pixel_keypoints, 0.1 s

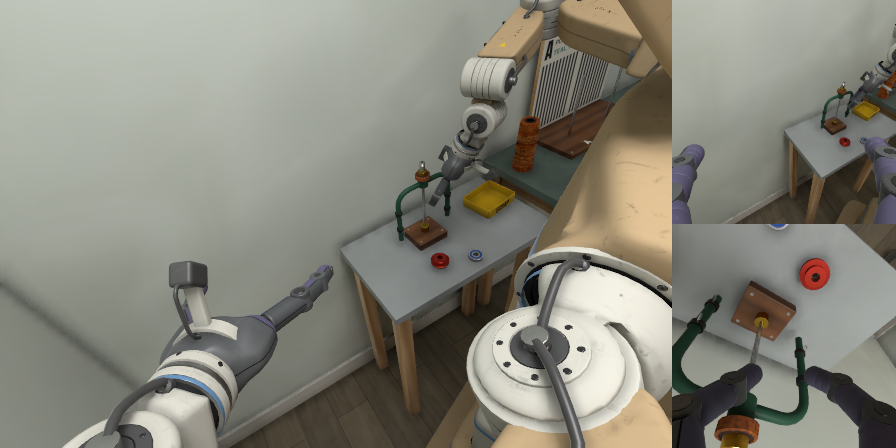R 248 -71 882, -15 57 81, -53 64 -56, 34, tips 0 -26 145, 0 24 146. L -86 66 406, 10 -34 94, 98 -14 -15, 126, tips 0 75 146, 0 -74 147. Base. Camera 779, -19 -73 -66

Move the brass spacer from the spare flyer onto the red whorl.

R616370496601416499591436496t500500500i500501501 L380693500486575500363597500
